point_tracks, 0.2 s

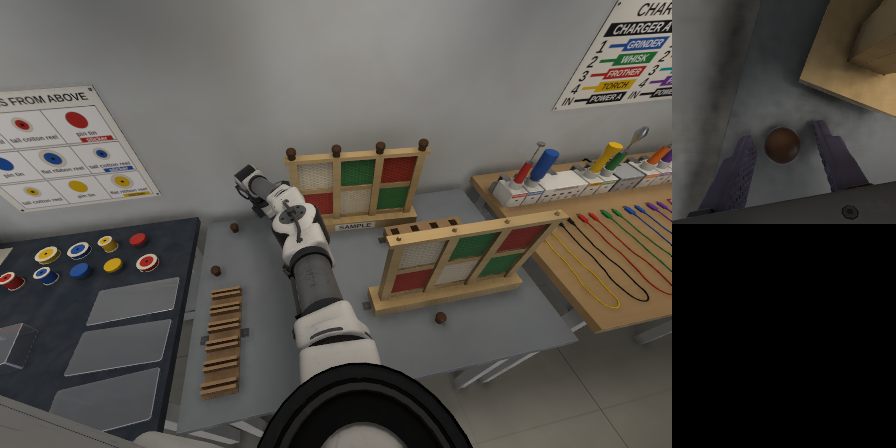R -209 -13 972, 19 52 83, 66 56 -50, 50. Base. Head 14 48. Camera 1454, 0 -67 -74
0: (262.7, 199.3, 0.872)
1: (271.2, 214.0, 0.989)
2: (282.0, 224.9, 0.954)
base: (0.000, 0.000, 0.000)
head: (0.243, 0.837)

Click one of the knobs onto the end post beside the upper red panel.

0: (262.7, 199.3, 0.872)
1: (274.3, 217.1, 0.979)
2: (278.9, 221.7, 0.964)
